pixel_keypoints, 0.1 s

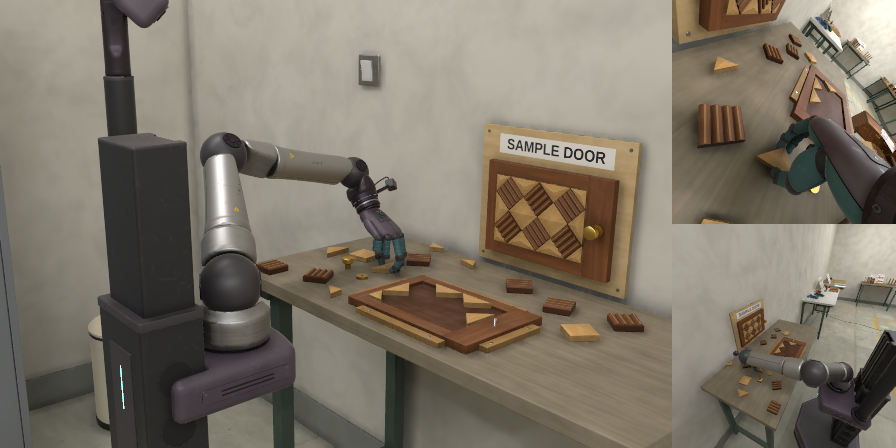R 124 97 1816, 0 97 26, 63 20 -75, 28, tips 15 26 124, 24 69 126, 6 69 125, -10 40 64, -21 39 57. Base. Camera 1377, 0 -97 -26

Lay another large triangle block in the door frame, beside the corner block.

R552476497547546494556552501t501514496i499491498m500491498r500500497l500500499
